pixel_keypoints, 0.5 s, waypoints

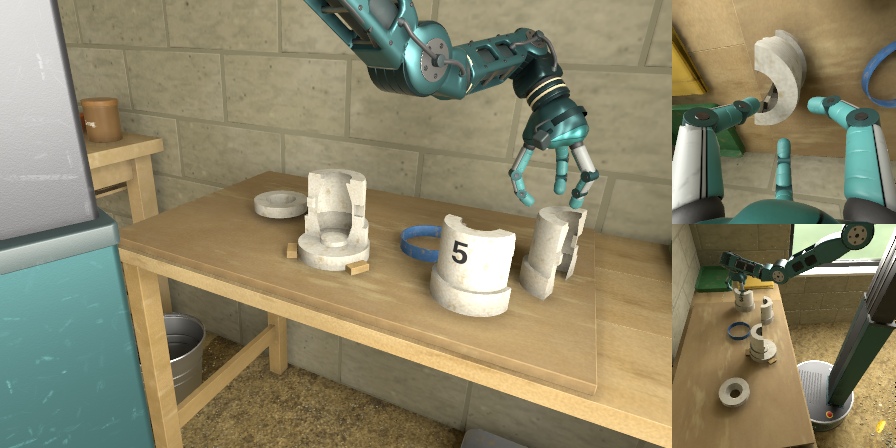R 374 -50 765, 17 91 37, -41 -28 87, 64, tips 0 -41 152, 35 20 152, -35 20 152. Base. Camera 412, 2 -92 -38

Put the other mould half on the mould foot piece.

R714372513735484510692464514t500501500i499500500m500501500 B500500500
